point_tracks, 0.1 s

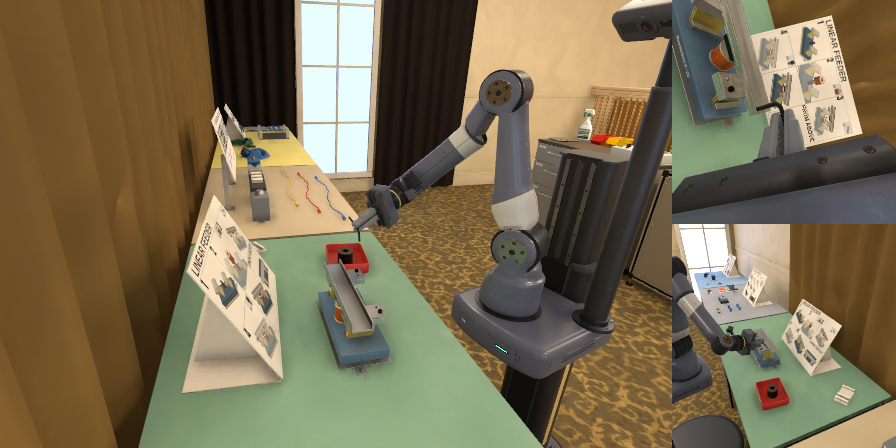R 58 4 1014, -73 54 -42, -36 -82 -44, 5. Base. Camera 586, 2 -93 -38
0: (387.7, 200.9, 1.064)
1: (358.6, 228.4, 1.020)
2: (355.4, 220.8, 1.009)
base: (0.000, 0.000, 0.000)

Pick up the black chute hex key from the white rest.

0: (387.3, 200.9, 1.065)
1: (358.1, 227.7, 1.020)
2: (355.5, 221.4, 1.011)
base: (0.003, 0.032, 0.000)
